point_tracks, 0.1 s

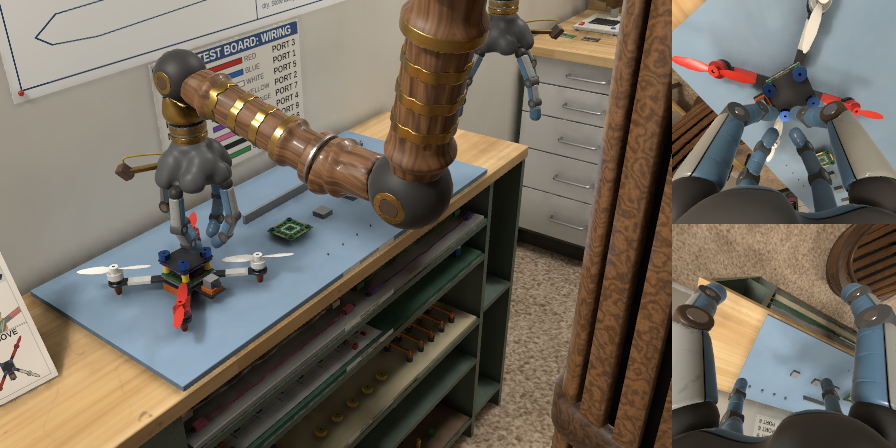R 342 -269 1546, 4 87 49, -83 30 -47, 195, tips 0 -110 179, 109 0 179, 0 109 179, -109 0 179. L -228 20 1245, 4 87 49, -92 -16 35, 31, tips 0 25 179, 25 0 179, 0 -25 179, -25 0 179. Base. Camera 1598, -3 -87 -49
0: (499.7, 41.3, 1.487)
1: (531.0, 86.7, 1.596)
2: (457.5, 108.4, 1.495)
3: (0.000, -0.110, 0.179)
4: (0.109, 0.000, 0.179)
5: (0.000, 0.109, 0.179)
6: (-0.109, 0.000, 0.179)
10: (193.1, 171.4, 1.186)
11: (189.8, 232.1, 1.254)
12: (215.0, 237.0, 1.236)
13: (0.000, 0.025, 0.179)
14: (0.025, 0.000, 0.179)
15: (0.000, -0.025, 0.179)
16: (-0.025, 0.000, 0.179)
base: (0.000, 0.000, 0.000)

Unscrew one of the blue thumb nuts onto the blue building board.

10: (193.7, 173.5, 1.189)
11: (190.3, 234.0, 1.257)
12: (215.5, 239.0, 1.239)
